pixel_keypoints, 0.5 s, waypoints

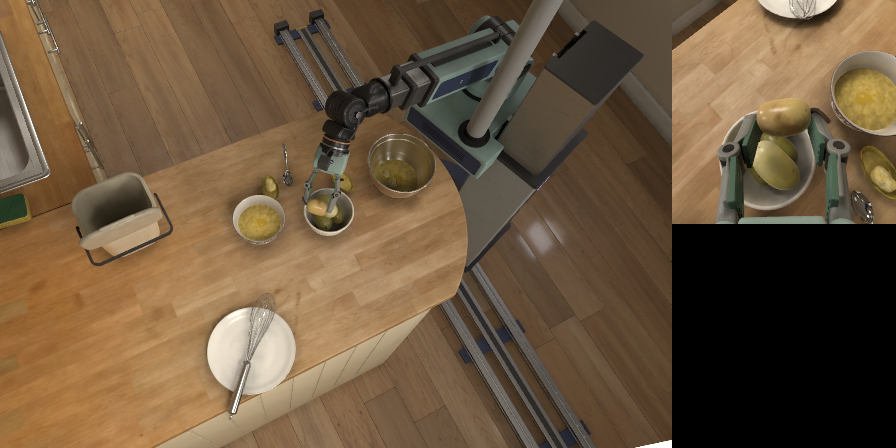R -41 -51 1315, -27 90 34, -95 -31 5, 47. Base. Camera 1306, 9 -41 -91

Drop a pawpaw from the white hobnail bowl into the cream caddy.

R431382462431463463407451462 B500500500
